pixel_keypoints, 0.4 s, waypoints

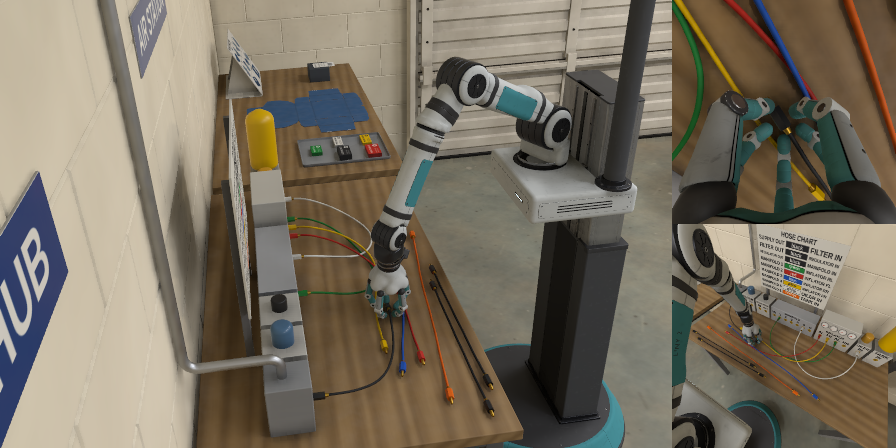R 141 225 1831, 4 80 60, 10 60 -79, 37, tips 0 -32 147, 23 -8 146, 14 19 146, -15 20 146, -22 -7 147. Base. Camera 1118, -5 -87 -49

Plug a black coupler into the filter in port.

R551574501550618495552630506t500510497i491503495m494492495r506492496l510503495 B500500500
